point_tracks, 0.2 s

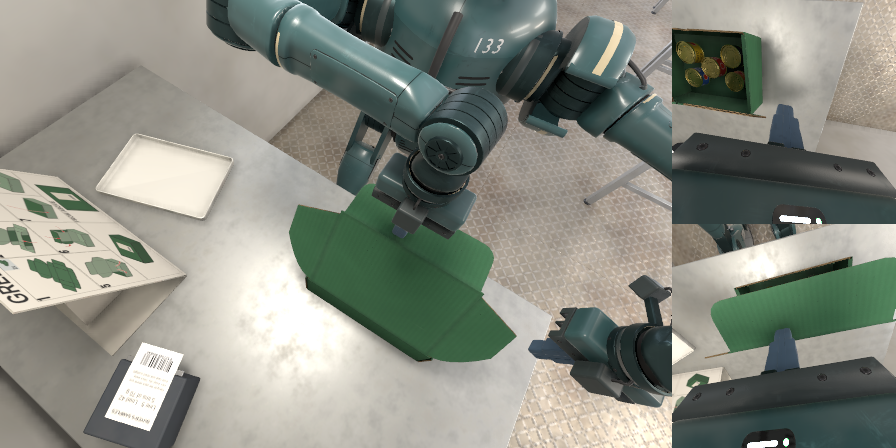R 100 6 472, -7 43 90, 84 51 -18, 0. L 302 185 460, -21 31 93, 72 69 -7, 0. Base. Camera 670, 6 -43 -90
0: (427.5, 184.0, 0.364)
1: (395.1, 223.5, 0.474)
2: (406.7, 230.3, 0.471)
10: (627.9, 355.1, 0.349)
11: (545.3, 353.4, 0.459)
12: (534.9, 343.6, 0.461)
base: (0.000, 0.000, 0.000)

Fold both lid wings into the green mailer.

0: (390.5, 164.5, 0.359)
1: (368.3, 210.6, 0.469)
2: (379.9, 217.2, 0.465)
10: (627.5, 354.8, 0.349)
11: (545.1, 353.2, 0.459)
12: (534.6, 343.3, 0.461)
